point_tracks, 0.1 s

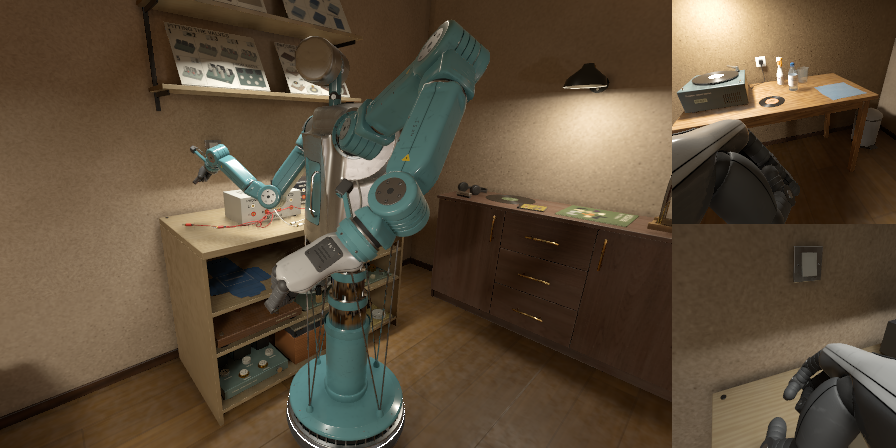R -609 -177 1463, -68 70 22, 2 -28 96, 13, tips 17 27 106, 18 67 108, 7 43 74. L -82 113 494, -44 65 62, 68 -21 70, 0, tips 21 -44 80, 18 -48 125, 6 -44 75. Base. Camera 1276, 1 -96 -29
0: (212.3, 162.1, 1.437)
1: (194.3, 183.1, 1.447)
2: (197.4, 181.8, 1.479)
3: (0.017, 0.027, 0.106)
4: (0.018, 0.067, 0.108)
5: (0.007, 0.043, 0.074)
10: (311.7, 250.2, 0.420)
11: (285.1, 296.7, 0.501)
12: (274.3, 301.7, 0.487)
13: (0.021, -0.044, 0.080)
14: (0.018, -0.048, 0.125)
15: (0.006, -0.044, 0.075)
base: (0.000, 0.000, 0.000)

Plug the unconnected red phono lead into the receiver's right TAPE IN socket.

0: (213.1, 170.7, 1.448)
1: (195.3, 191.4, 1.459)
2: (198.4, 190.0, 1.490)
3: (0.017, 0.028, 0.106)
5: (0.007, 0.044, 0.074)
10: (311.7, 250.2, 0.420)
11: (285.1, 296.7, 0.501)
12: (274.3, 301.6, 0.487)
14: (0.017, -0.048, 0.124)
